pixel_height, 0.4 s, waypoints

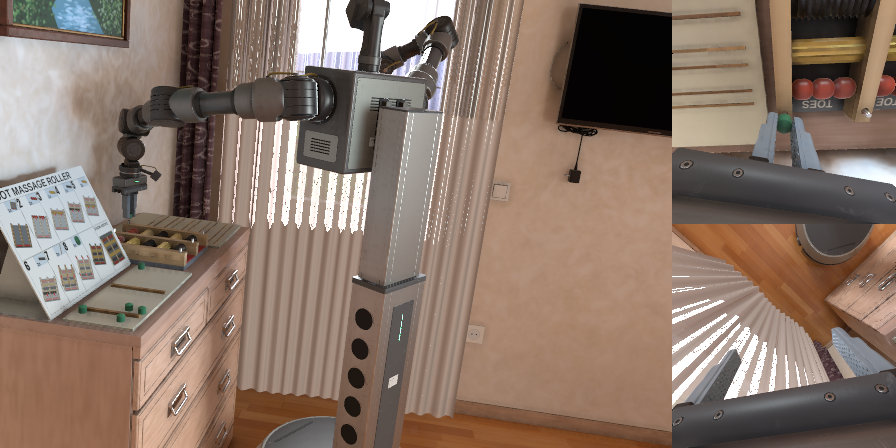R 154 254 2379, 0 100 0, -64 0 -77, 110. L -596 515 1941, 0 100 1, -36 1 -93, 17. Base. Camera 601, 3 24 97, 99 -11 0

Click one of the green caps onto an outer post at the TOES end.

R368140347 L127220060500500500483 B500500500
